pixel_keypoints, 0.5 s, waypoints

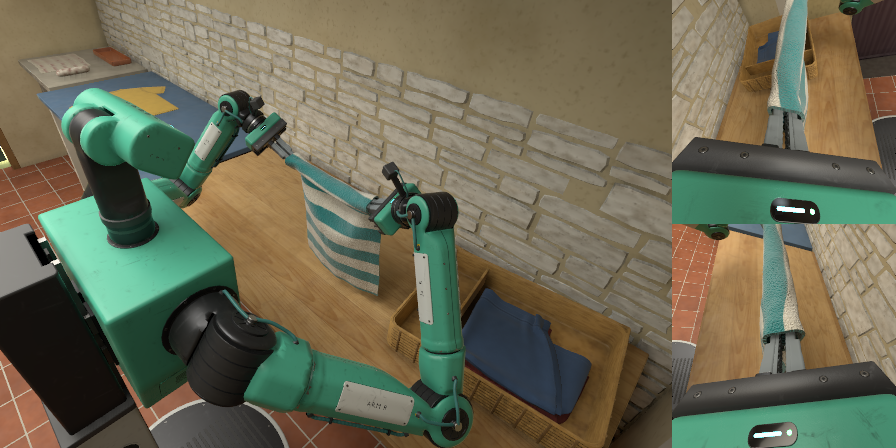R 85 -40 909, -43 -9 90, 67 -70 25, 6. L -117 -175 1063, 73 68 0, -66 71 -25, 4. Base. Camera 915, 4 -78 -62

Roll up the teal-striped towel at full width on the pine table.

R564473502529477501538463503 L421355503452403504456397502 B500619500
